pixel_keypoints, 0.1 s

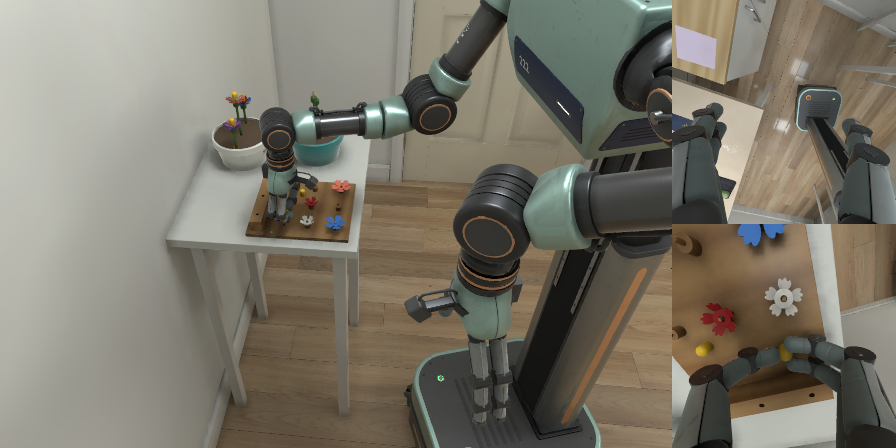R -113 -23 1325, 3 72 70, -35 66 -67, 4, tips 0 -12 130, 12 8 130, -12 9 131. L 157 159 688, 3 72 69, -19 -68 71, 126, tips 0 75 145, 12 -74 147, -12 -74 147. Base. Camera 931, -2 -72 -69

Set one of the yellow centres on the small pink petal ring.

R446401487452459486448466490t500502499i500500500m500498499 L643601500
